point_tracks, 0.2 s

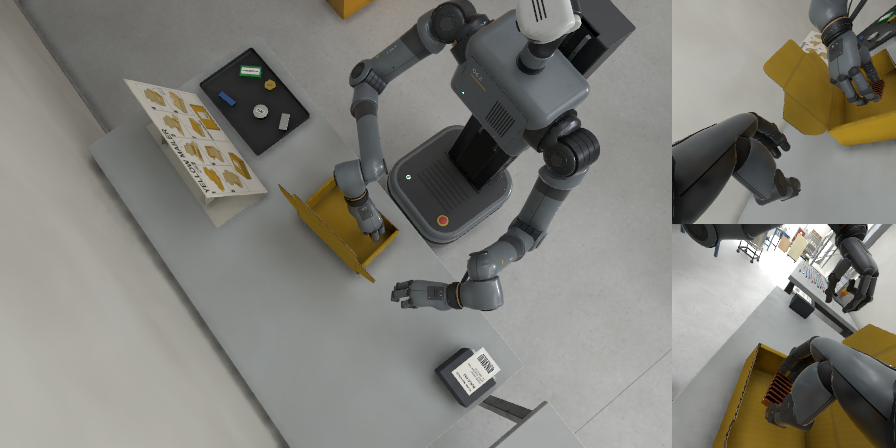R 99 0 1452, 0 22 98, 48 85 -20, 43, tips 18 14 124, 26 74 124, 6 73 124, -14 43 56. L 188 190 1308, -34 34 88, 94 21 28, 40, tips 17 -19 123, 26 -75 125, 6 -75 125, -13 -40 67. Base. Camera 1511, 0 -22 -97
0: (372.0, 213.0, 1.335)
1: (363.8, 213.8, 1.458)
2: (374.4, 232.1, 1.446)
3: (0.018, 0.014, 0.124)
4: (0.026, 0.074, 0.124)
5: (0.006, 0.073, 0.124)
6: (-0.014, 0.043, 0.056)
10: (429.8, 285.0, 1.202)
11: (417.0, 297.4, 1.316)
12: (396.4, 293.5, 1.299)
13: (0.017, -0.019, 0.123)
14: (0.026, -0.075, 0.125)
15: (0.006, -0.075, 0.125)
16: (-0.013, -0.040, 0.067)
base: (0.000, 0.000, 0.000)

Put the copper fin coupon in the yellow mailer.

0: (370.8, 216.3, 1.378)
1: (364.1, 219.2, 1.500)
2: (372.0, 232.8, 1.490)
3: (0.018, 0.034, 0.121)
4: (0.025, 0.064, 0.123)
5: (0.006, 0.065, 0.122)
10: (429.7, 284.6, 1.202)
11: (417.0, 297.1, 1.316)
12: (396.3, 293.2, 1.299)
13: (0.017, -0.018, 0.124)
15: (0.006, -0.075, 0.124)
